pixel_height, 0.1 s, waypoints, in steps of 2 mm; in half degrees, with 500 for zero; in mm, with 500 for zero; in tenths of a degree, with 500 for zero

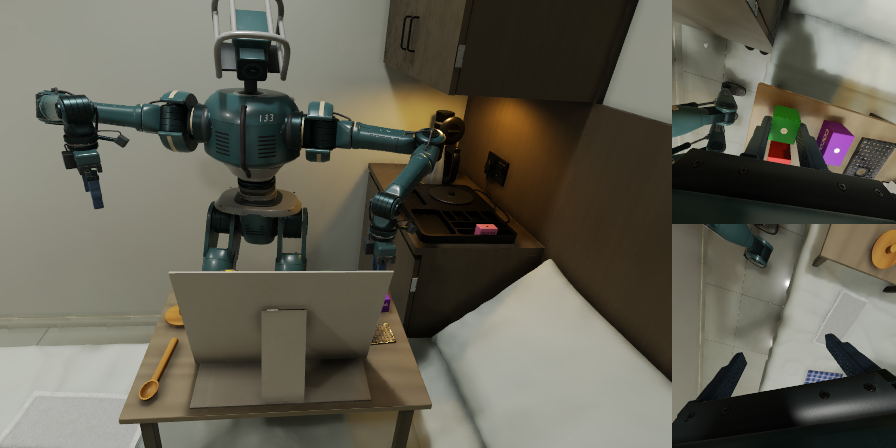R -573 437 946, 0 100 0, 60 0 -80, 110. L 154 617 931, 1 100 2, 18 1 -98, 34. Base. Camera 1494, 3 45 89, 100 -7 0

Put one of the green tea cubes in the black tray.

R093194528500499500500 L381263455500500500499
